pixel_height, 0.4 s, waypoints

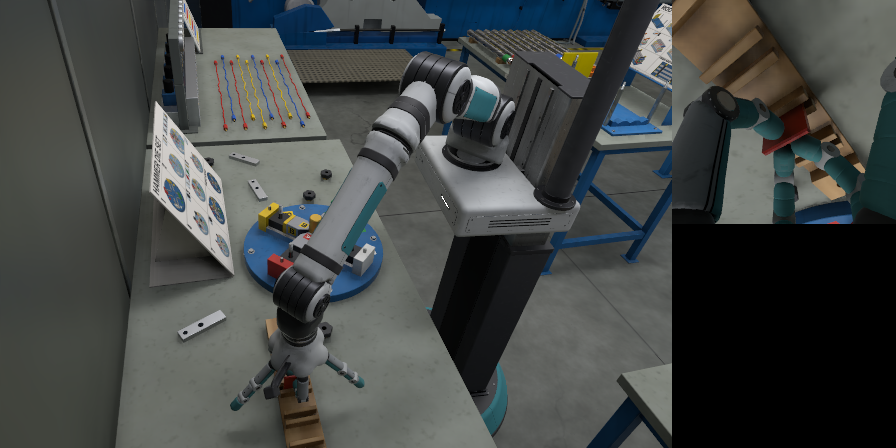R -13 789 521, -1 100 7, -24 -7 97, 13, tips 0 -14 132, 113 -36 129, 8 12 133, -9 12 132, -112 -36 130. Base. Camera 835, 5 62 78, 100 -8 0

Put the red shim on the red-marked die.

R295378045500500500487t500508500i500500500m496493500r504494500l500500500 B500500500
